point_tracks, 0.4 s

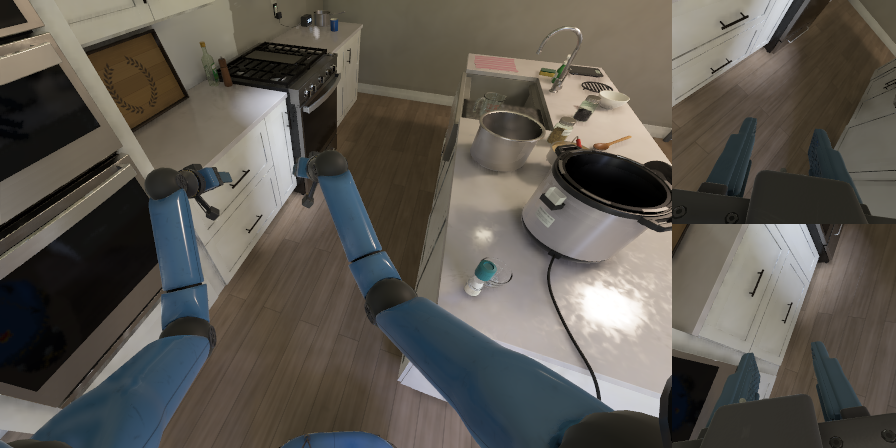R -92 -156 836, -36 -13 93, 92 10 37, 50. L -338 -122 806, 8 -19 98, 93 -35 -14, 50. Base. Head -2 48. Camera 1715, 0 -67 -74
0: (316.1, 168.6, 0.725)
1: (292.8, 168.7, 0.823)
2: (315.4, 172.7, 0.849)
10: (193.4, 182.4, 0.688)
11: (228.0, 175.9, 0.801)
12: (206.9, 185.0, 0.811)
base: (0.000, 0.000, 0.000)
head: (-0.041, 0.840)

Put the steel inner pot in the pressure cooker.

0: (316.1, 168.6, 0.726)
1: (292.9, 168.7, 0.824)
2: (315.4, 172.7, 0.850)
10: (193.6, 182.3, 0.689)
11: (228.1, 175.9, 0.801)
12: (207.0, 184.9, 0.811)
base: (0.035, 0.032, -0.066)
